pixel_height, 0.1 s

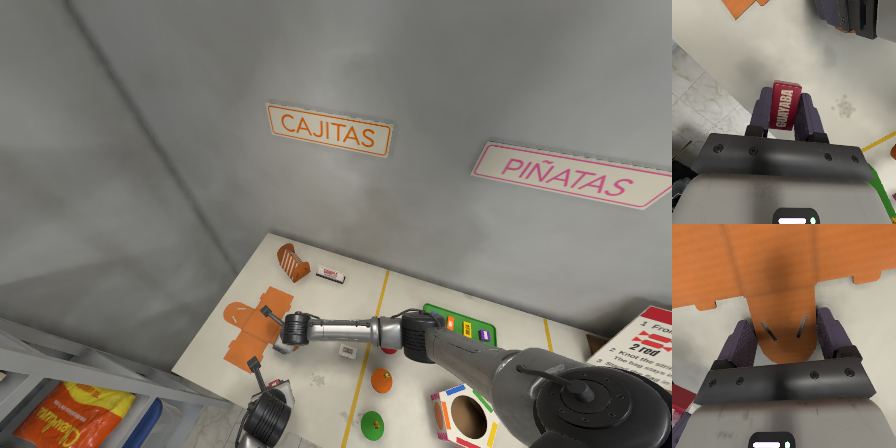R -167 842 232, -35 92 17, 39 -2 92, 75. L -165 798 75, -14 93 34, 93 1 37, 30. Base. Camera 862, 0 76 65, 100 0 0

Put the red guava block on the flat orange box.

R287335020499482496497 L276387066498513500497 B500500500
